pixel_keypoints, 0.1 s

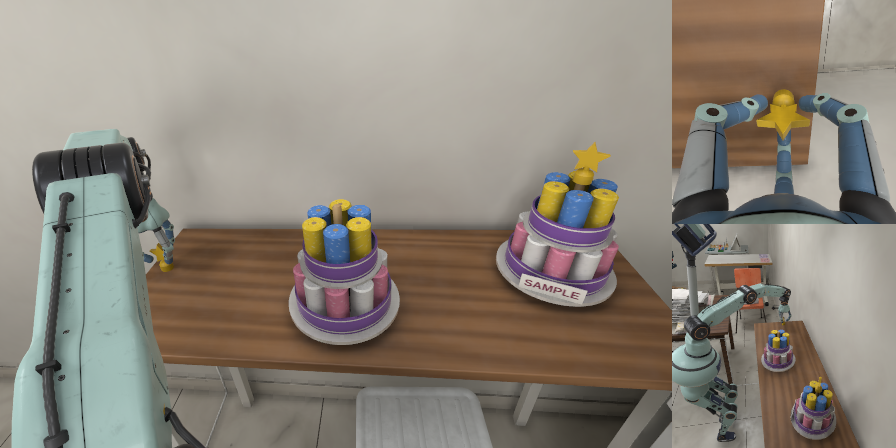R -425 74 878, 7 84 54, -77 -30 56, 41, tips 0 -30 146, 24 14 145, -24 14 145. Base. Camera 559, -7 -83 -55

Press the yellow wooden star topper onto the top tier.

R312492513334558514323547509t500504499i496498499m504498499 B500500500
